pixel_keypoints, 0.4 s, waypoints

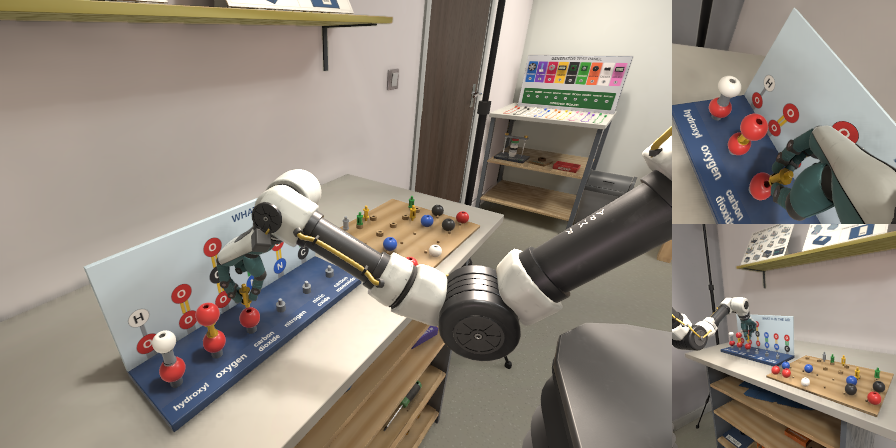R -166 128 651, 2 89 46, -98 -7 18, 10, tips 15 33 123, 25 58 125, 7 60 125, -10 43 56, -22 42 51. Base. Camera 520, -2 -89 -46

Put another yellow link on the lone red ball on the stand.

R400525505415611506406608503t501517494i498490496m500491496r500500500l500500500 B500500500
